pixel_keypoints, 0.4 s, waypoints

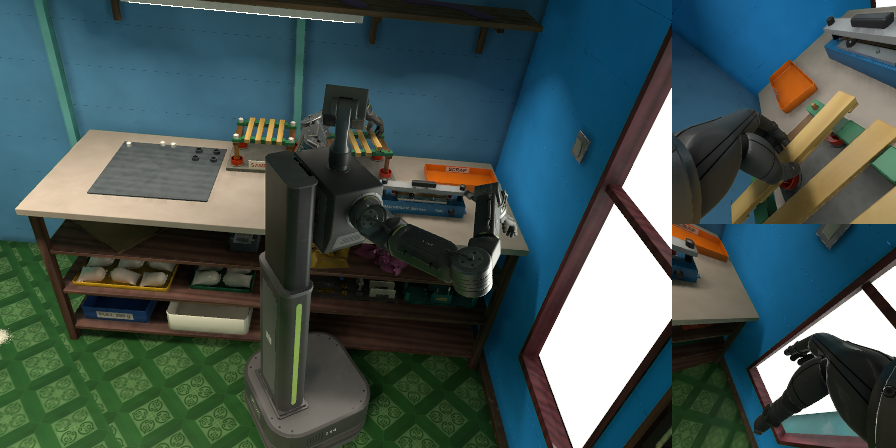R 487 34 1551, -8 80 59, 88 -22 43, 81, tips 13 -10 103, 18 89 104, 3 90 105, -11 90 102, -24 88 86. L 169 -388 2240, -8 81 59, -99 -2 -11, 19, tips 13 -22 105, 18 -54 105, 3 -53 106, -10 -51 102, -24 -50 92. Base. Camera 1184, 8 -80 -59

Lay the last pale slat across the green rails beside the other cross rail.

R667467500 L541334503535371504540372503t498489497i500505499m500504499r500504498l500500500 B500500500
